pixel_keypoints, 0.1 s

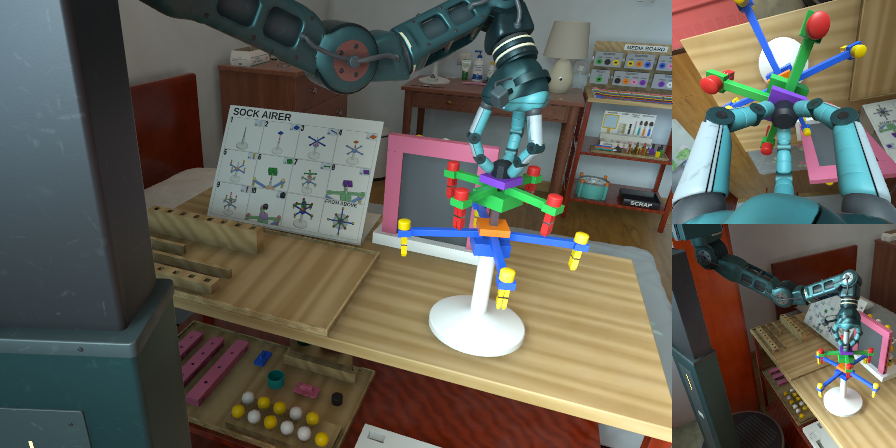R 265 -94 813, -3 90 42, -46 -39 80, 27, tips 0 -22 151, 19 11 151, -19 11 151. Base. Camera 1340, 3 -91 -42

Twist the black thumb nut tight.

R679294499669414505662405494t500507497i492495496m509494495 B500500500
